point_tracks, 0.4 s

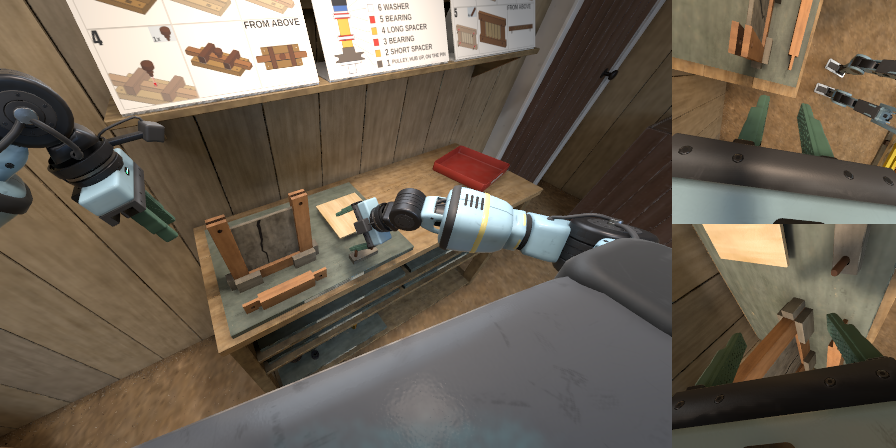R 33 19 695, -59 24 77, 37 93 0, 93. L -290 3 422, 21 60 77, 51 61 -61, 34. Base. Head -20 45. Camera 659, 0 -71 -71
0: (377.7, 218.9, 0.602)
1: (339.2, 211.0, 0.695)
2: (354.2, 248.3, 0.695)
10: (99.4, 171.0, 0.330)
11: (166.9, 234.8, 0.406)
12: (164.1, 215.5, 0.439)
base: (0.000, 0.000, 0.000)
head: (-0.349, 0.784)

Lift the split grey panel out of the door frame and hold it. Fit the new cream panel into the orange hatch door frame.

0: (397.5, 215.4, 0.649)
1: (357.6, 195.1, 0.719)
2: (367.2, 234.2, 0.753)
10: (169.9, 146.8, 0.389)
11: (217.4, 206.3, 0.465)
12: (211.8, 191.0, 0.498)
head: (-0.347, 0.784)
